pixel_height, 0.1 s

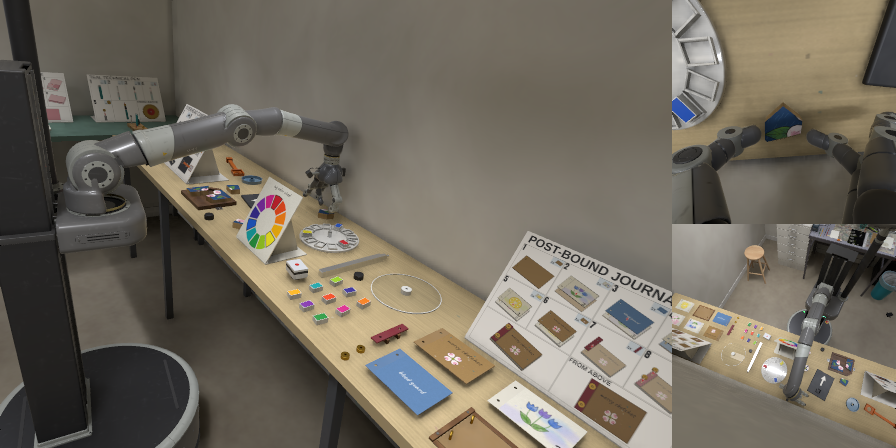R 28 581 1504, -1 100 1, -50 -1 87, 57, tips 0 -41 165, 30 119 162, 0 39 166, -30 125 157. Base. Camera 625, 5 40 92, 99 -12 0

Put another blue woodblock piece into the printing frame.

R324209030500500500499t500501499i500505495m500500500r500501499 B500500500
